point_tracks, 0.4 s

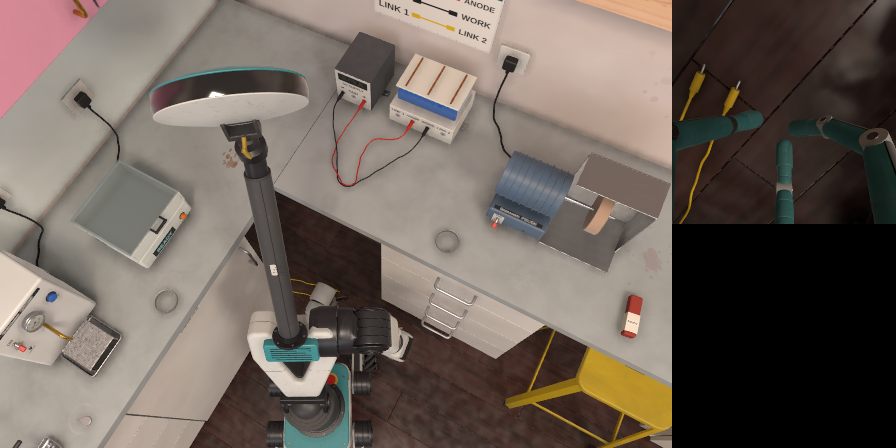R -23 375 2200, 9 38 92, -31 89 -34, 21, tips 0 -29 199, 9 6 200, -10 6 200. Base. Camera 2282, -8 -38 -92
0: (326.7, 304.1, 2.090)
1: (331.1, 306.2, 2.207)
2: (328.0, 315.4, 2.193)
3: (0.000, -0.029, 0.199)
4: (0.009, 0.006, 0.200)
5: (-0.010, 0.006, 0.200)
base: (0.000, 0.000, 0.000)

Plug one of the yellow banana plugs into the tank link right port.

0: (326.5, 293.5, 2.162)
1: (330.7, 296.2, 2.279)
2: (327.9, 305.0, 2.265)
